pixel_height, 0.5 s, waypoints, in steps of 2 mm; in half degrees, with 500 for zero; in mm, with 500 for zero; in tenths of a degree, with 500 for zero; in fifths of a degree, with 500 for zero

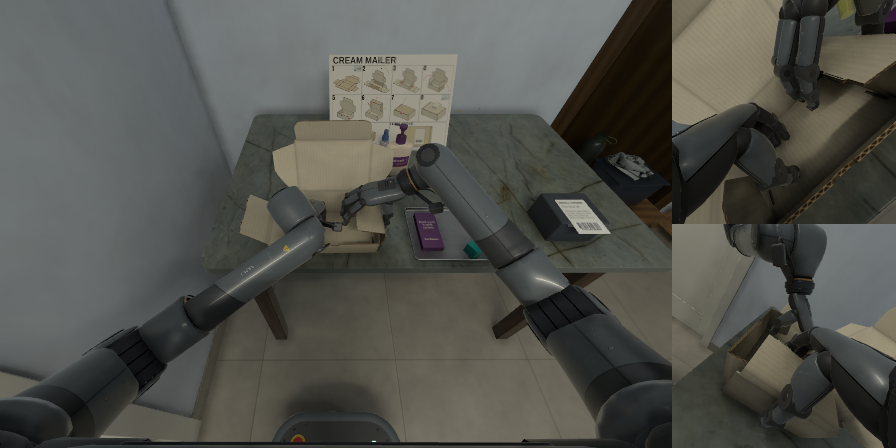R 72 529 457, -25 97 0, -97 -25 -1, 87, tips 18 -8 122, 28 95 125, 6 95 124, -17 95 121. L -52 565 451, 0 100 0, -15 0 -99, 41, tips 18 -18 123, 26 -76 124, 6 -77 124, -15 -78 121. Base. Head 0 50. Camera 1333, 0 76 65, 100 0 0

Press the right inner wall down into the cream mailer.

R364216409500500513481t499508502i500500500m500500500r500500500 L315233379499500501502t499502501i500500500m500500500r500500501 B500500500 E500499
